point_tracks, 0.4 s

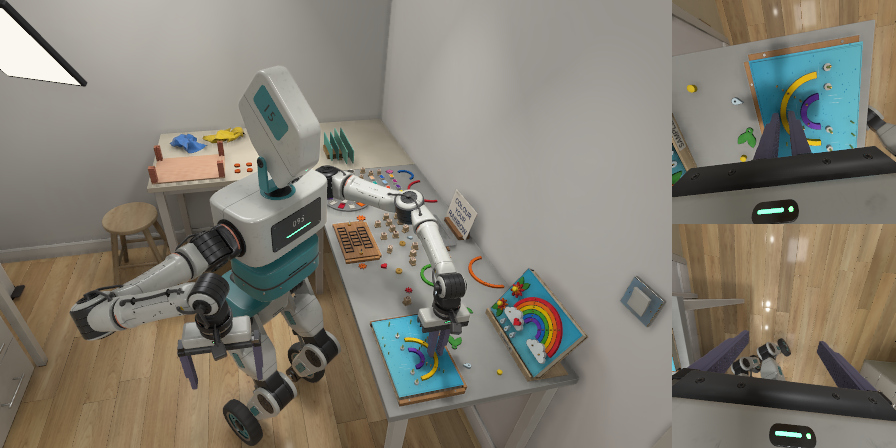R -239 336 940, -2 80 59, -98 9 -15, 128. L 285 365 1230, -2 81 59, -98 11 -18, 16. Base. Camera 1064, 2 -81 -59
0: (218.6, 341.0, 0.869)
1: (260.4, 371.2, 0.951)
2: (191.5, 380.9, 0.928)
10: (441.0, 321.8, 1.160)
11: (428.2, 350.8, 1.227)
12: (440.1, 348.8, 1.234)
base: (0.000, 0.000, 0.000)

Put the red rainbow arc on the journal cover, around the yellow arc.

10: (441.7, 303.9, 1.165)
11: (428.2, 334.7, 1.230)
12: (441.4, 331.0, 1.241)
